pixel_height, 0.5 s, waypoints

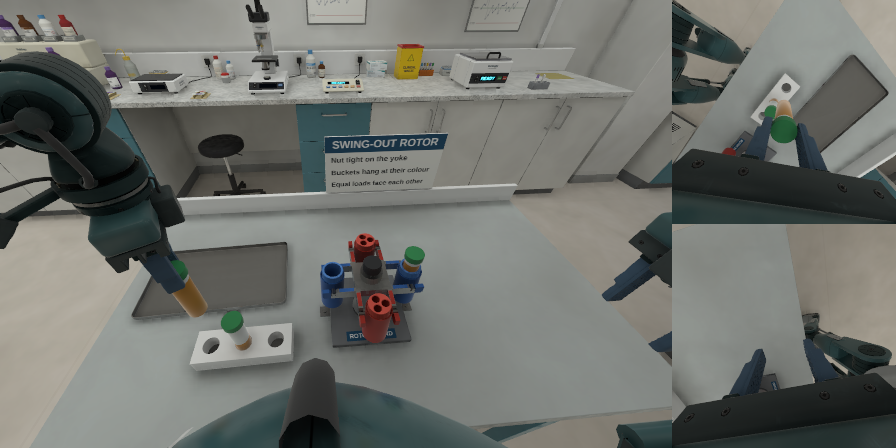R 369 288 154, 0 100 0, 8 0 -100, 53. L -218 270 207, 0 100 0, -54 0 84, 33. Base. Camera 522, 0 67 74, 100 0 0

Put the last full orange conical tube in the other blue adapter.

R639315233500500500500 L308224270500500500494 B500500500
